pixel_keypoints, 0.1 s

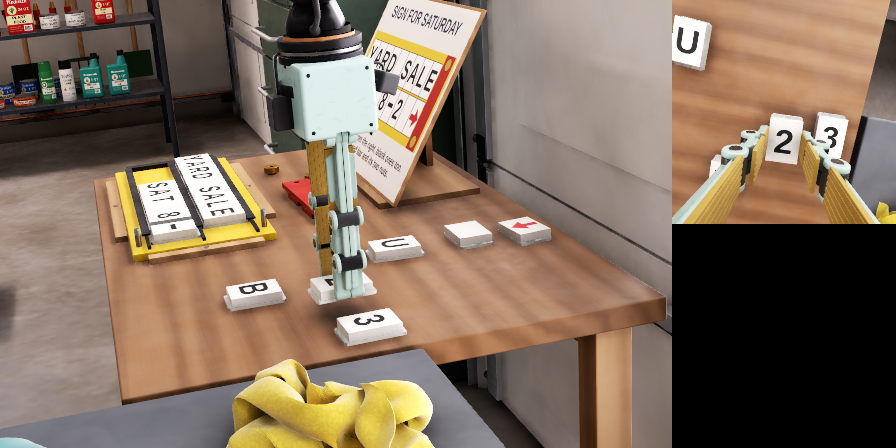R 5 50 1166, 9 95 30, 29 27 -92, 43. Camera 456, -9 -95 -30

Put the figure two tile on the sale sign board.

R467377520471518515483538523
